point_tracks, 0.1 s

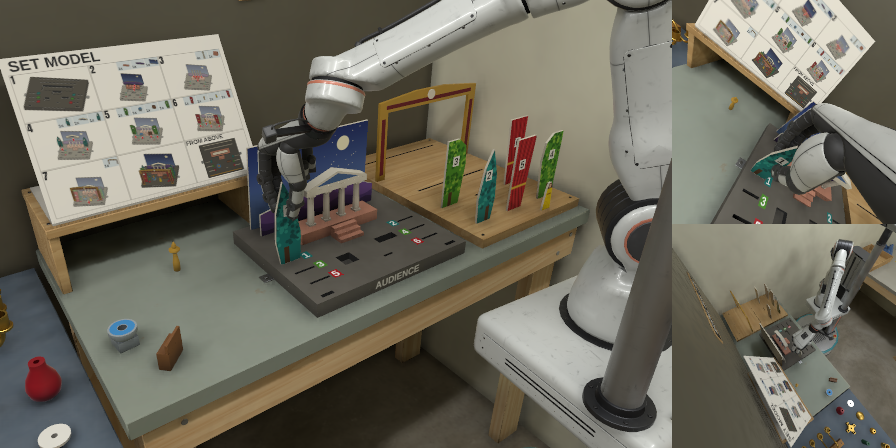R -93 -34 1065, 1 86 52, -59 -41 69, 19, tips 21 46 176, 34 86 177, 9 87 178, -13 56 92, -30 55 84. Base. Camera 1436, 1 -88 -48
0: (281.7, 144.9, 1.003)
1: (290.8, 208.7, 1.052)
2: (279.7, 200.5, 1.079)
3: (0.021, 0.046, 0.176)
4: (0.034, 0.086, 0.177)
5: (0.009, 0.087, 0.178)
6: (-0.013, 0.056, 0.092)
7: (-0.030, 0.055, 0.084)
base: (0.000, 0.000, 0.000)

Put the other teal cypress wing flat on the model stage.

0: (281.4, 135.2, 0.995)
1: (290.6, 199.9, 1.044)
2: (279.5, 192.0, 1.071)
3: (0.021, 0.047, 0.176)
6: (-0.014, 0.057, 0.093)
